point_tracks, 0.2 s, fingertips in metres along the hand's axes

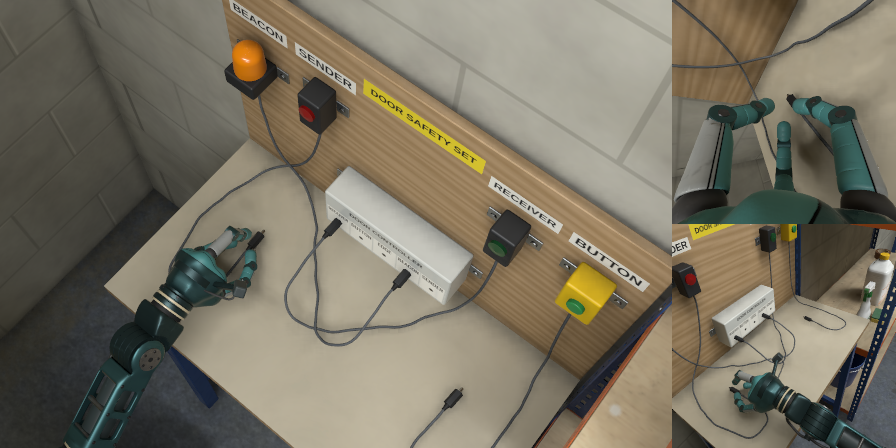R -156 35 1432, 52 -43 74, -29 72 63, 26, tips 0 -22 152, 18 11 152, -19 11 153. Camera 1363, -1 -42 -91
0: (192.8, 279.9, 1.344)
1: (242.8, 234.5, 1.417)
2: (236.7, 254.5, 1.446)
3 thumb: (0.000, -0.022, 0.152)
4 index: (0.018, 0.011, 0.152)
5 middle: (-0.019, 0.011, 0.153)

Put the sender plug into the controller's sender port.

0: (200.2, 274.8, 1.361)
1: (249.6, 230.6, 1.435)
2: (243.3, 250.5, 1.464)
4 index: (0.018, 0.011, 0.153)
